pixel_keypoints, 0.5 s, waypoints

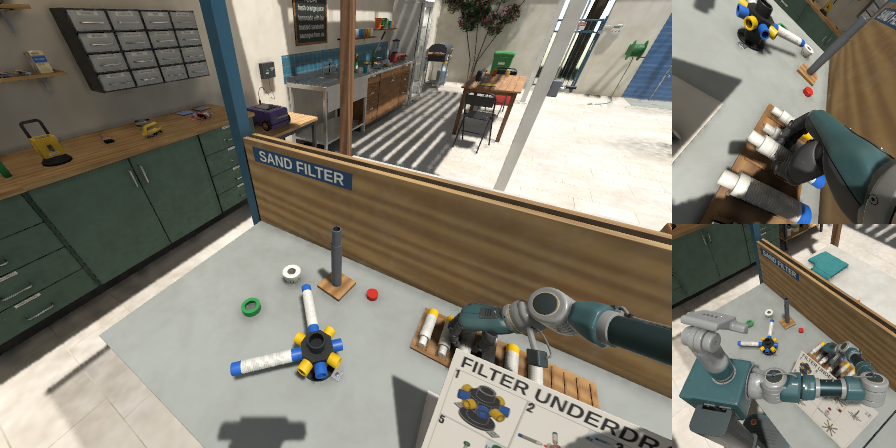R 319 293 650, 1 80 61, -85 -32 43, 22, tips 15 28 124, 23 64 126, 6 64 126, -10 40 61, -21 39 55. Base. Camera 684, 0 -79 -61

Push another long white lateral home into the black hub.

R603585519602638515592628513t503529489i498485495m499485494r500500497l500501497 B500500500
